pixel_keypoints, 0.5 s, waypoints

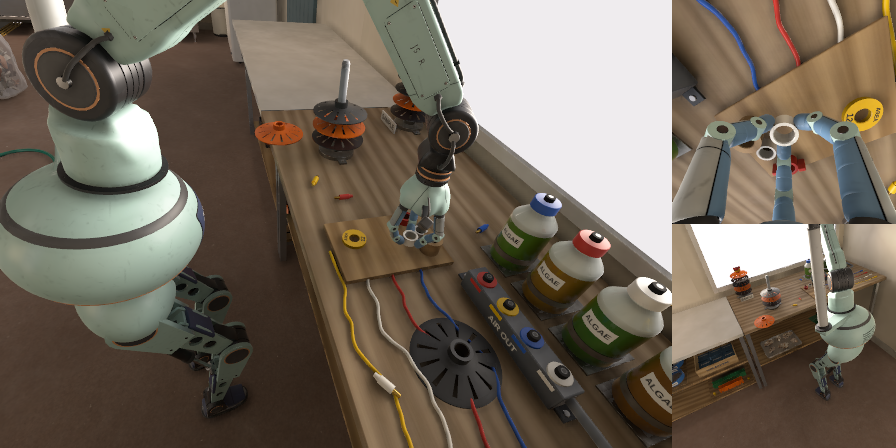R 155 27 685, -10 73 67, -73 -51 45, 26, tips 0 -20 146, 18 10 146, -18 10 146. Base. Camera 1324, 10 -73 -67

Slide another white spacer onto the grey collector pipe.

R567309534559396534549386527t500511495i484491492m515491492 B500500500
